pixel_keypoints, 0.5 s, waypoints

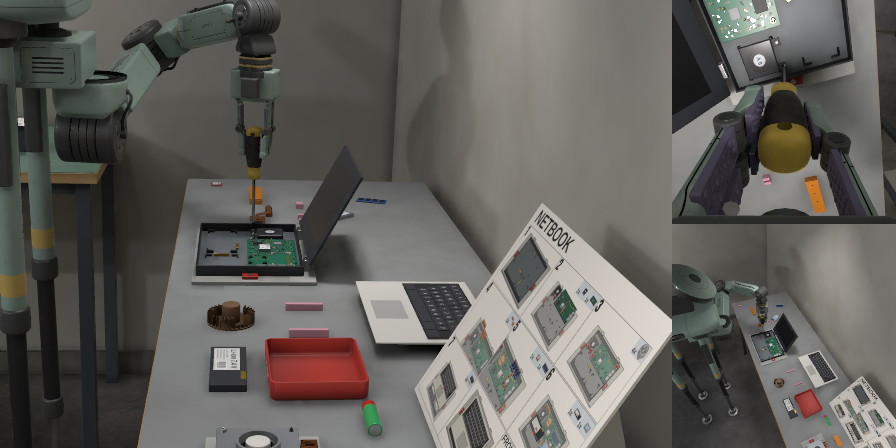R -157 -149 1969, -4 96 27, -98 -9 17, 31. Base. Camera 592, 4 -96 -28

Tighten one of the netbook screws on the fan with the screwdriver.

R419279497429373498407371496 B500500500
